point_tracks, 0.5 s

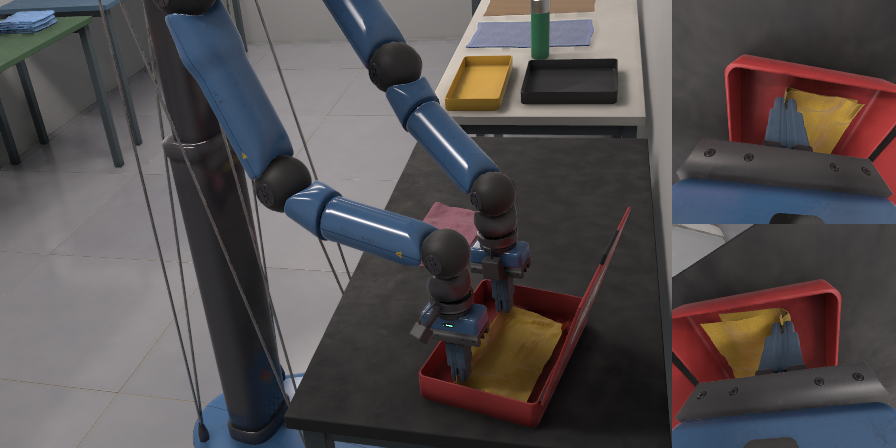R 206 240 1356, 18 88 45, -85 -9 51, 2. L 307 144 1506, 18 88 45, 85 9 -51, 2. Base. Camera 923, -11 -87 -48
0: (452.3, 308.8, 1.302)
1: (467.0, 370.9, 1.350)
2: (454.2, 368.4, 1.362)
10: (497.5, 245.3, 1.452)
11: (509.3, 303.2, 1.500)
12: (497.7, 301.5, 1.511)
base: (0.000, 0.000, 0.000)

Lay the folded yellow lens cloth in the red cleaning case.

0: (444.2, 313.7, 1.317)
1: (458.0, 374.9, 1.366)
2: (446.8, 372.6, 1.376)
10: (489.0, 250.5, 1.467)
11: (500.4, 307.7, 1.515)
12: (489.8, 306.1, 1.526)
